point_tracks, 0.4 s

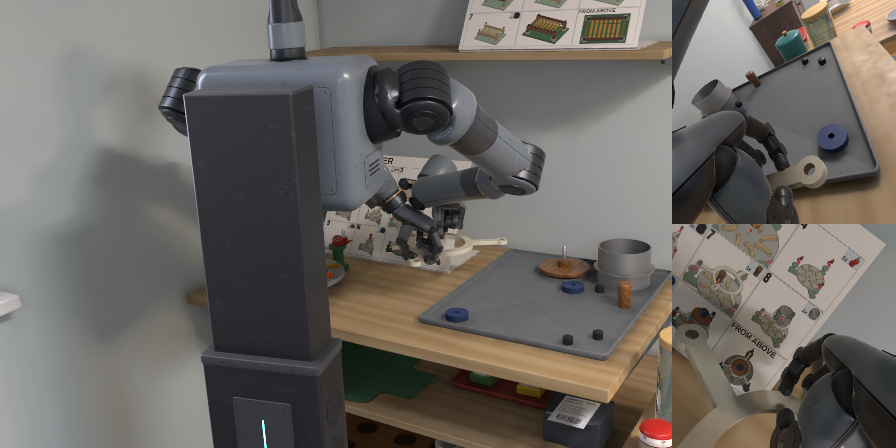R 270 34 1992, -2 94 33, 50 -27 82, 3, tips 16 34 107, 25 61 109, 6 45 64, -13 42 57. L 197 85 1831, 5 98 21, -97 0 23, 4, tips 17 -32 107, 25 -61 109, 6 -45 64, -13 -42 57. Base. Camera 1530, -7 -96 -29
0: (445.7, 190.6, 1.952)
1: (440.8, 237.7, 1.982)
2: (444.3, 235.1, 2.001)
3: (0.016, 0.034, 0.107)
4: (0.025, 0.061, 0.109)
5: (0.006, 0.045, 0.064)
6: (-0.013, 0.042, 0.057)
10: (418.8, 209.1, 1.806)
11: (414.9, 259.9, 1.834)
12: (425.3, 260.1, 1.828)
13: (0.017, -0.032, 0.107)
14: (0.025, -0.061, 0.109)
15: (0.006, -0.045, 0.064)
16: (-0.013, -0.042, 0.057)
base: (0.000, 0.000, 0.000)

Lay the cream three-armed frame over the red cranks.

0: (445.3, 190.3, 1.951)
1: (440.5, 237.2, 1.982)
2: (443.6, 234.9, 1.999)
3: (0.019, 0.044, 0.102)
4: (0.024, 0.049, 0.103)
6: (-0.013, 0.041, 0.057)
10: (418.5, 208.7, 1.806)
11: (415.6, 259.5, 1.834)
12: (424.2, 259.6, 1.829)
13: (0.019, -0.044, 0.102)
14: (0.024, -0.049, 0.102)
16: (-0.013, -0.041, 0.057)
base: (-0.028, -0.003, 0.223)
